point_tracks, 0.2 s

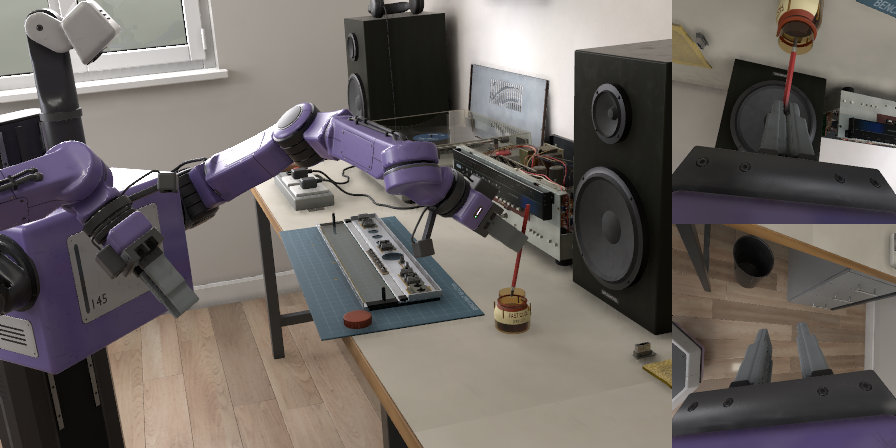R -198 100 1020, 64 76 4, 35 -26 -90, 32. L 268 23 1198, 78 48 40, -30 -26 92, 5. Camera 551, -8 -95 -30
0: (119.6, 229.9, 1.016)
1: (177.3, 304.6, 1.044)
2: (184.5, 297.9, 0.997)
10: (455.5, 198.9, 1.150)
11: (508.9, 236.0, 1.209)
12: (517.3, 240.7, 1.186)

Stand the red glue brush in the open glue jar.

0: (119.5, 229.8, 1.016)
1: (177.2, 304.6, 1.044)
2: (184.4, 297.9, 0.997)
10: (462.6, 212.7, 1.159)
11: (512.4, 254.4, 1.217)
12: (519.1, 258.4, 1.198)
